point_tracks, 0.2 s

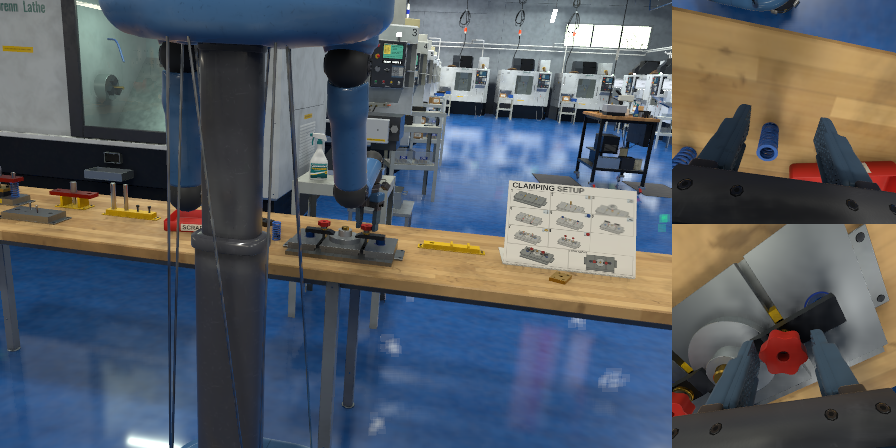R 107 7 1883, -6 96 27, 84 19 -50, 52. L -406 -42 1834, -6 96 27, -98 -11 18, 64. Base. Camera 600, 5 -96 -27
0: (368.7, 191.0, 1.851)
1: (357.1, 223.0, 1.901)
2: (375.4, 227.0, 1.865)
10: (214.1, 175.4, 1.801)
11: (202.6, 209.2, 1.841)
12: (226.0, 211.8, 1.826)
base: (0.000, 0.000, 0.000)

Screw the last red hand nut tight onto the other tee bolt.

0: (368.7, 191.1, 1.851)
1: (359.4, 223.6, 1.897)
2: (372.9, 226.6, 1.870)
10: (214.1, 175.4, 1.801)
11: (202.6, 209.3, 1.841)
12: (226.0, 211.9, 1.826)
